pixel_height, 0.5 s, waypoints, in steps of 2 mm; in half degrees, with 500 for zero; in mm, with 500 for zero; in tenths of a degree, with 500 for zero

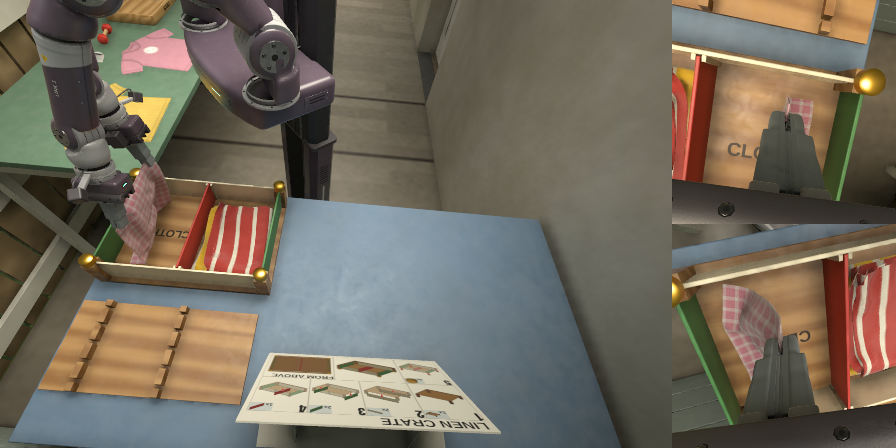R -464 626 599, 19 98 -5, 98 -19 -5, 2. L -472 639 411, -2 95 -30, -100 -1 6, 2. Base. Camera 1644, 5 83 55, 100 -6 0

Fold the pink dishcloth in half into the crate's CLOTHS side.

R147160508500500500498 L120221501500500500498 B500500500
